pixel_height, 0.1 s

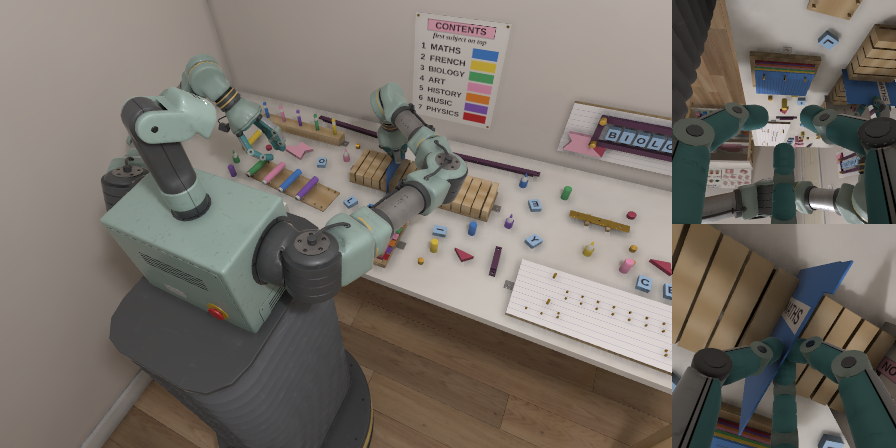R 90 890 978, 11 97 21, 89 0 -46, 0, tips 0 -9 146, 6 4 146, -6 4 146. L -234 725 859, 54 82 -21, -6 29 96, 29, tips 0 23 147, 19 -11 147, -20 -11 147. Base. Camera 996, -8 77 63, 99 10 0

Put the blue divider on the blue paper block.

R396148133500500500501t500509495i490493494m510494494 L274148272500500500501t500500500i500500500m500500500 B500500500
